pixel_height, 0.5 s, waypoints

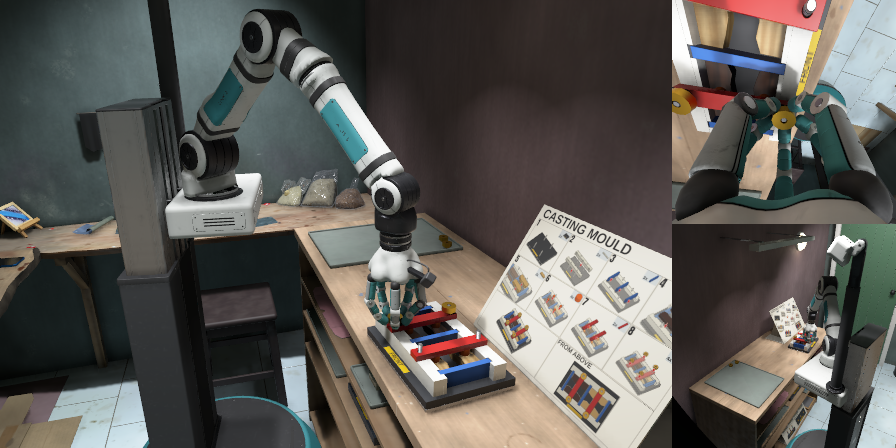R 101 499 870, 0 100 0, -91 0 41, 27, tips 0 -21 148, 20 -7 147, 13 17 147, -12 18 148, -21 -7 147. Base. Camera 584, -1 33 94, 100 3 0

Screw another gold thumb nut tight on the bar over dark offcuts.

R394315085500482500512t500493499i506498499m503505500r496504499l495498500 B500500500
